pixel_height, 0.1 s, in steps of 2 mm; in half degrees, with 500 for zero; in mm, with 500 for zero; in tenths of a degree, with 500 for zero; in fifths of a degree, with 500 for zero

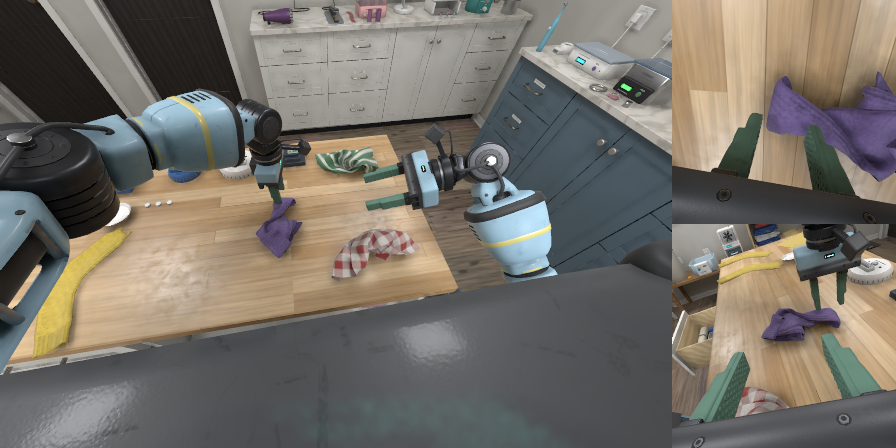R 73 363 340, -94 34 0, 1 2 100, 68. L -155 476 438, 0 100 1, 0 1 -100, 41. Base. Head -10 55. Camera 1380, 0 82 57, 100 0 0

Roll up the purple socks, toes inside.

R370190508 L279196443500500500500 B500500500
